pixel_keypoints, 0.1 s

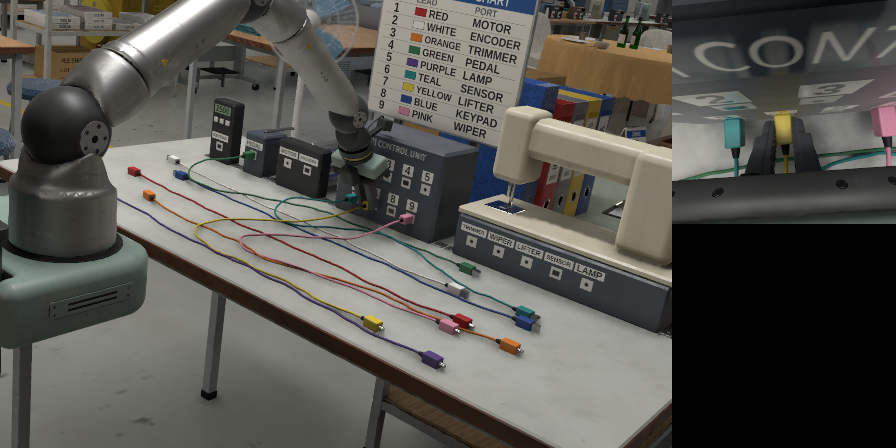R 67 -46 1777, 19 74 64, 76 31 -58, 15. Base. Camera 1364, 14 -94 -32

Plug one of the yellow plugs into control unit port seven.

R521397499522461502539471497 B500500500
